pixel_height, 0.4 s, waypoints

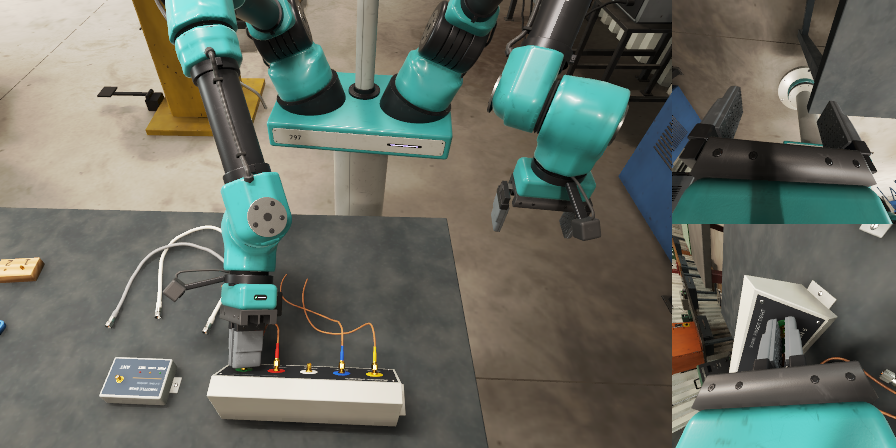R -136 568 263, -4 58 -82, -53 68 50, 7. L 299 484 444, 0 100 0, -99 0 14, 94. Camera 633, -1 74 67, 100 1 0

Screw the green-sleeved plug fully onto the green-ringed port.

R243356064502475535510 L531220149
